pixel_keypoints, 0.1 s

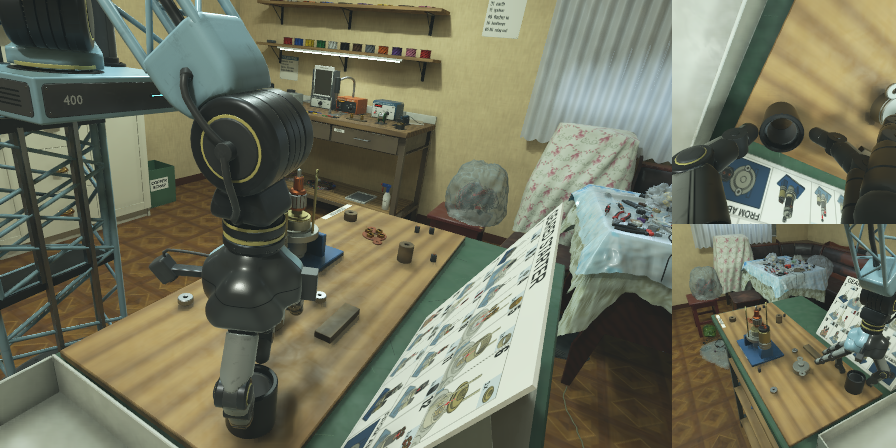R -96 177 473, -10 90 42, 7 -41 91, 68, tips 0 -47 173, 30 125 157, 0 44 175, -30 125 157. Base. Camera 426, 10 -92 -38

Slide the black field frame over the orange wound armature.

R417610511405787505425695513t500500500i500499500m500500500r500500500 B500500500
